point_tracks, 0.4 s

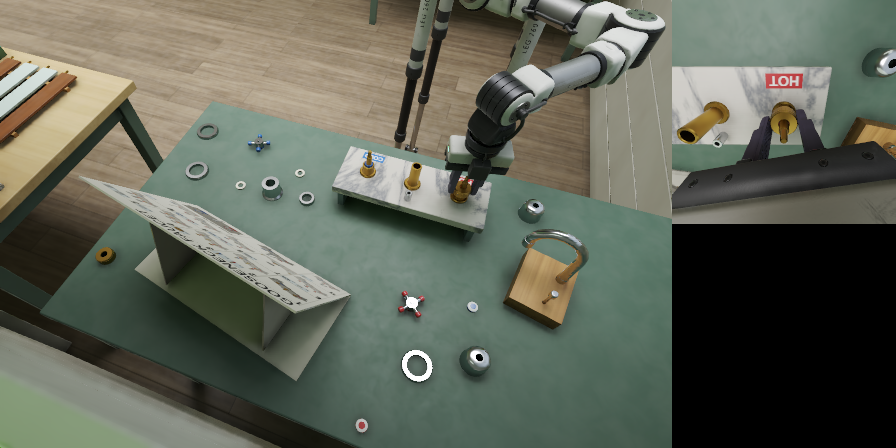R 263 -76 773, 0 54 84, 99 10 -7, 35. Base. Camera 719, 0 -54 -84
0: (481.1, 145.1, 0.672)
1: (448.7, 185.1, 0.775)
2: (475.4, 187.6, 0.771)
base: (0.000, 0.000, 0.000)

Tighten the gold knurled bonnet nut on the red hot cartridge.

0: (482.6, 145.3, 0.671)
1: (449.4, 179.6, 0.783)
2: (477.6, 194.7, 0.761)
